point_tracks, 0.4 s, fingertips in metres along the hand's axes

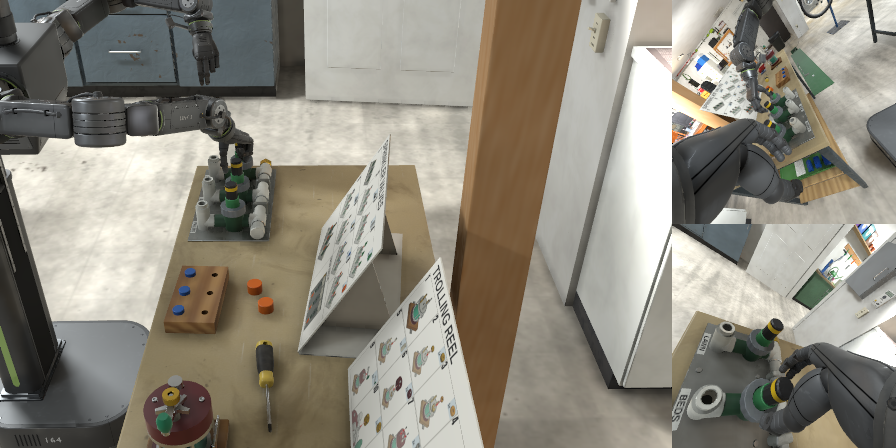R -246 -148 1767, -2 83 55, 53 -45 71, 54, tips 13 6 105, 20 72 105, 5 73 105, -8 34 56, -18 33 50. L -361 -398 1981, 0 83 56, -29 -54 79, 31, tips 13 -17 105, 20 -61 105, 6 -61 105, -9 -34 55, -18 -32 50. Base. Camera 995, 1 -83 -56
0: (231.1, 117.1, 1.701)
1: (223.9, 168.4, 1.741)
2: (243.2, 156.4, 1.794)
3 thumb: (0.013, 0.006, 0.105)
4 index: (0.020, 0.072, 0.105)
5 middle: (0.005, 0.073, 0.105)
6 ring: (-0.008, 0.034, 0.056)
7 little: (-0.018, 0.033, 0.050)
10: (197.6, 34.1, 1.913)
11: (201.0, 73.4, 2.001)
12: (203.7, 80.6, 1.961)
13 thumb: (0.013, -0.017, 0.105)
14 index: (0.020, -0.061, 0.105)
15 middle: (0.006, -0.061, 0.105)
16 ring: (-0.009, -0.034, 0.055)
17 little: (-0.018, -0.032, 0.050)
base: (0.000, 0.000, 0.000)

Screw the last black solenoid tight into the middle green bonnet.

0: (231.3, 116.6, 1.701)
1: (225.9, 166.8, 1.745)
2: (241.7, 156.9, 1.788)
3 thumb: (0.013, 0.012, 0.105)
4 index: (0.020, 0.064, 0.105)
5 middle: (0.005, 0.065, 0.105)
6 ring: (-0.008, 0.034, 0.055)
7 little: (-0.017, 0.033, 0.050)
10: (197.6, 34.1, 1.913)
11: (201.0, 73.4, 2.001)
12: (203.7, 80.6, 1.960)
15 middle: (0.005, -0.061, 0.105)
